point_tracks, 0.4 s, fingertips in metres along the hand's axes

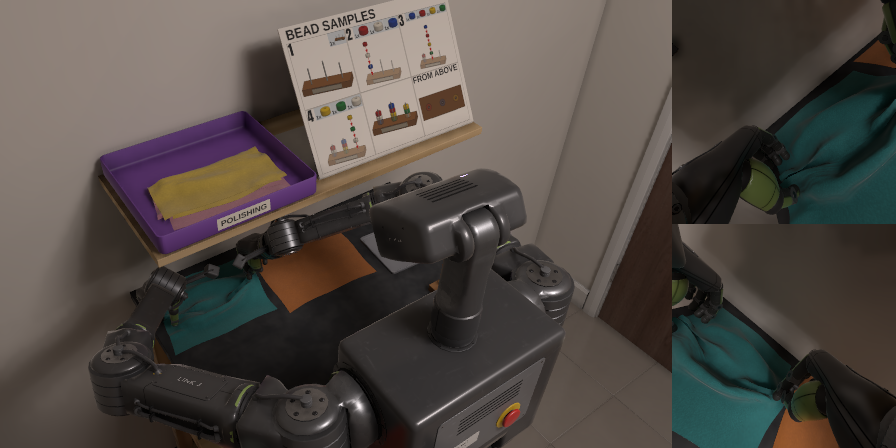R -199 116 1501, -8 72 68, -64 -56 52, 0, tips 12 53 118, 21 44 123, 3 58 125, -13 47 122, -28 50 109. L -374 201 1449, -2 75 67, 51 58 -63, 36, tips 15 -21 124, 21 -72 125, 4 -72 125, -13 -73 122, -28 -75 109. Base. Camera 1119, 2 -76 -65
0: (249.4, 236.3, 1.419)
1: (252.3, 275.4, 1.496)
2: (247.3, 270.2, 1.506)
3 thumb: (0.012, 0.053, 0.118)
4 index: (0.021, 0.044, 0.123)
5 middle: (0.003, 0.058, 0.125)
6 ring: (-0.013, 0.047, 0.122)
7 little: (-0.028, 0.050, 0.109)
10: (160.3, 275.4, 1.369)
11: (173.4, 320.6, 1.431)
12: (164.8, 303.9, 1.466)
13 thumb: (0.015, -0.021, 0.124)
14 index: (0.021, -0.072, 0.125)
15 middle: (0.004, -0.072, 0.125)
16 ring: (-0.013, -0.073, 0.122)
17 little: (-0.028, -0.075, 0.109)
base: (0.000, 0.000, 0.000)

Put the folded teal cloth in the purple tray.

0: (249.4, 236.3, 1.419)
1: (252.2, 275.4, 1.496)
2: (247.3, 270.2, 1.506)
3 thumb: (0.020, 0.075, 0.105)
4 index: (0.018, 0.026, 0.113)
5 middle: (0.004, 0.048, 0.120)
7 little: (-0.027, 0.050, 0.109)
10: (160.0, 276.3, 1.370)
11: (172.9, 320.9, 1.433)
12: (164.7, 305.1, 1.467)
13 thumb: (0.015, -0.022, 0.124)
14 index: (0.021, -0.071, 0.125)
15 middle: (0.004, -0.071, 0.125)
16 ring: (-0.013, -0.072, 0.121)
17 little: (-0.027, -0.074, 0.109)
